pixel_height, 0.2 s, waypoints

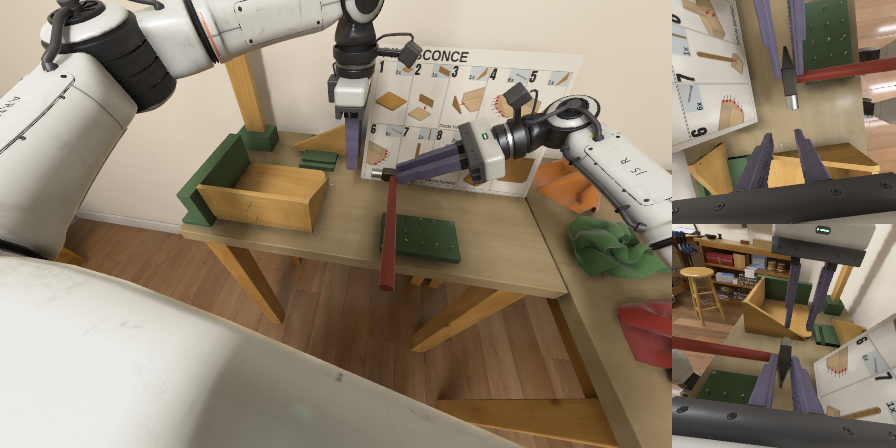R 143 313 384, -85 50 15, 17 -1 99, 20. L 40 304 425, 5 100 0, -19 1 -98, 35. Base. Head 20 52. Camera 415, 0 79 62, 100 0 0

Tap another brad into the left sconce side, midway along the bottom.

R431172115499499501480 L369164118497500486491 B500500500 E499500
